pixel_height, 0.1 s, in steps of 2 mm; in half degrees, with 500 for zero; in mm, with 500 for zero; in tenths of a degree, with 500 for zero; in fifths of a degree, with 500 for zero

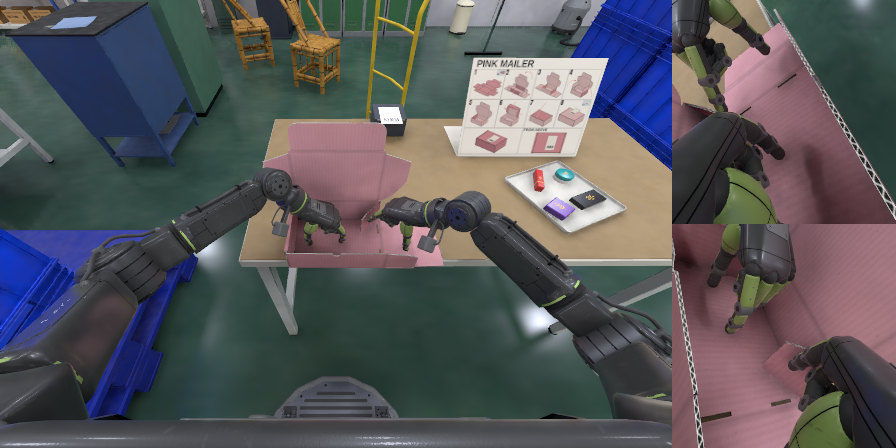R 134 552 403, -14 98 11, -74 -18 64, 72, tips 15 -12 123, 15 105 124, 6 43 74, -10 40 66, -22 39 59. L -28 577 396, 0 100 0, -100 0 -6, 46, tips 16 -5 125, 15 -88 125, 6 -43 73, -10 -40 65, -21 -40 58. Base. Head 0 52. Camera 1394, 0 79 62, 100 0 0

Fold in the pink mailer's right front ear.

R377228421500519500499t500500500i500501500m500500500r500500500l500500500 L324242403499500501468t500479498i501520499m500500497r500500497l501500498 B500500500 E501500
